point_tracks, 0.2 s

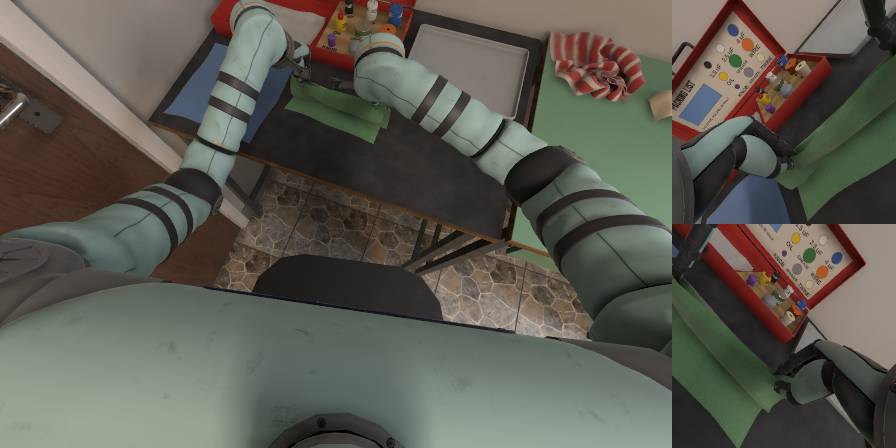R 91 -273 589, 2 30 95, 36 -89 27, 0, tips 11 39 101, 19 48 106, 4 55 105. L -78 -339 613, 1 30 95, -36 89 -28, 0, tips 10 -38 103, 19 -43 106, 4 -53 104. Base. Head 8 66. Camera 548, -2 -30 -95
0: (383.6, 54.9, 0.475)
1: (373.6, 106.8, 0.587)
2: (376.4, 99.9, 0.592)
3: (0.011, 0.039, 0.101)
4: (0.019, 0.048, 0.106)
5: (0.004, 0.055, 0.105)
10: (294.0, 29.0, 0.499)
11: (300.6, 83.4, 0.611)
12: (303.9, 77.2, 0.616)
13: (0.010, -0.038, 0.103)
14: (0.019, -0.043, 0.106)
15: (0.004, -0.053, 0.104)
base: (0.000, 0.000, 0.000)
head: (0.140, 1.152)

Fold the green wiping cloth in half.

0: (384.8, 56.7, 0.492)
1: (374.8, 106.5, 0.604)
2: (377.5, 99.9, 0.610)
3: (0.016, 0.061, 0.089)
4: (0.016, 0.026, 0.094)
5: (0.004, 0.045, 0.101)
10: (298.1, 31.6, 0.516)
11: (303.8, 83.9, 0.628)
12: (307.0, 77.8, 0.634)
13: (0.017, -0.066, 0.087)
14: (0.015, -0.020, 0.093)
15: (0.004, -0.045, 0.101)
